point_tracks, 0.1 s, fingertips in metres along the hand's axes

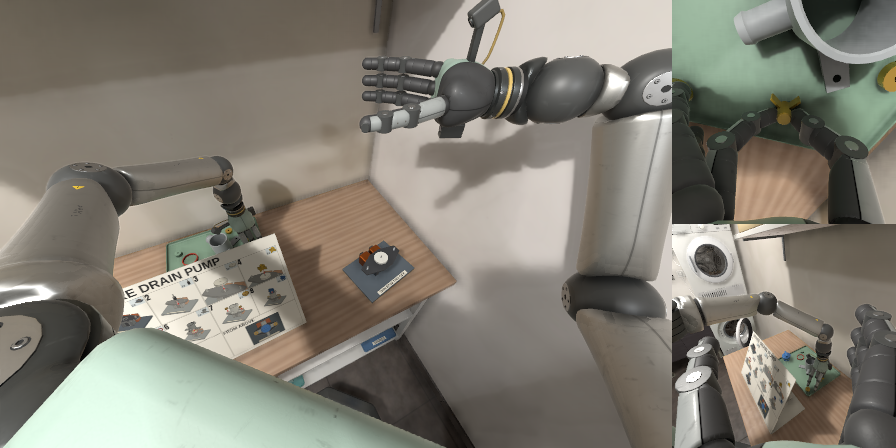R 51 -173 329, -99 -2 11, 9 -74 66, 126, tips 0 -75 145, 23 74 147, 0 74 147, -23 74 147. L -323 53 891, 1 65 76, -62 -59 51, 9, tips 0 14 145, 23 -89 139, 0 -13 147, -23 -89 140. Base. Camera 740, 0 -65 -76
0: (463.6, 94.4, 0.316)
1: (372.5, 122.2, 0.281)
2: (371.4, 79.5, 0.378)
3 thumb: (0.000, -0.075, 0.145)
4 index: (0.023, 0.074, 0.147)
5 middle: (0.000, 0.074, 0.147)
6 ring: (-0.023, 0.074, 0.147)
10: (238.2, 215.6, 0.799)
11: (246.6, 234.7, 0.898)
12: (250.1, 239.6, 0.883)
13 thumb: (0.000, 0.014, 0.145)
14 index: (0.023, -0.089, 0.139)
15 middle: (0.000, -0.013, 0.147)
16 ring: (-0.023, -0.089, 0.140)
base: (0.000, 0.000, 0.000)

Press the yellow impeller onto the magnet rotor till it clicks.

0: (463.5, 94.5, 0.316)
1: (372.5, 122.3, 0.281)
2: (371.4, 79.4, 0.378)
10: (236.9, 211.6, 0.785)
11: (246.1, 232.2, 0.881)
12: (248.5, 235.6, 0.871)
13 thumb: (0.000, 0.009, 0.143)
14 index: (0.023, -0.082, 0.143)
15 middle: (0.000, -0.003, 0.143)
16 ring: (-0.023, -0.083, 0.142)
